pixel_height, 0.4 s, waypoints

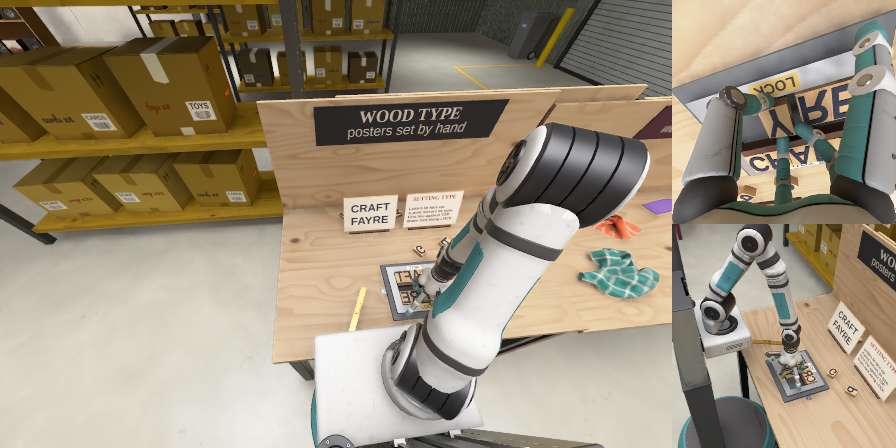R 329 795 333, 0 100 1, -41 -1 91, 42, tips 0 -32 147, 102 -33 138, 12 19 142, -20 25 146, -101 -33 138. Base. Camera 835, 0 77 64, 100 0 0

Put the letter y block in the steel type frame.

R425293038499499500501t500503499i500500500m508506504r502496498l500500500 B500500500
